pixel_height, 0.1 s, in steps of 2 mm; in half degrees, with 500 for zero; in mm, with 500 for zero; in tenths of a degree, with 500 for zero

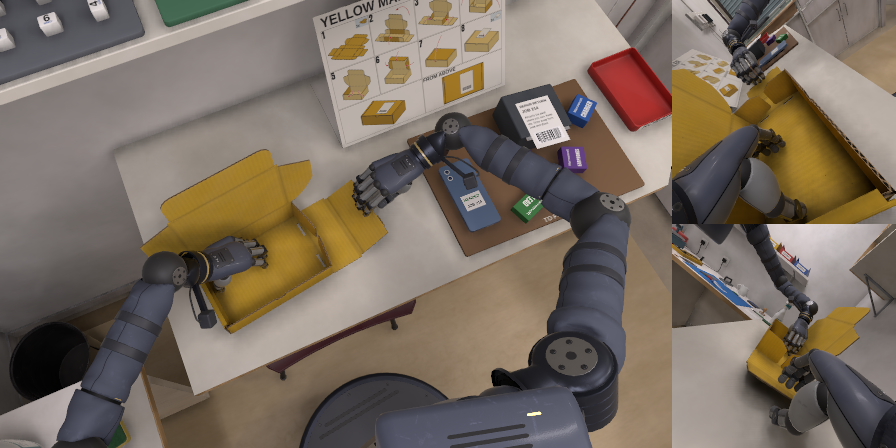R 82 1046 433, -40 88 -24, -76 -47 -46, 33, tips 15 23 124, 21 71 125, 4 71 125, -12 72 122, -27 74 109. L -190 1068 290, 0 100 2, -83 1 -55, 82, tips 15 2 125, 21 -96 126, 4 -94 125, -13 -97 122, -28 -97 106. Base. Camera 1945, 0 94 35, 100 0 0

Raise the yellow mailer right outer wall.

R364210445497500504501t500500500i500500500m500500500l500500500 L242277430497500501505t500500500i500500500m499491502l500500500 B500500500
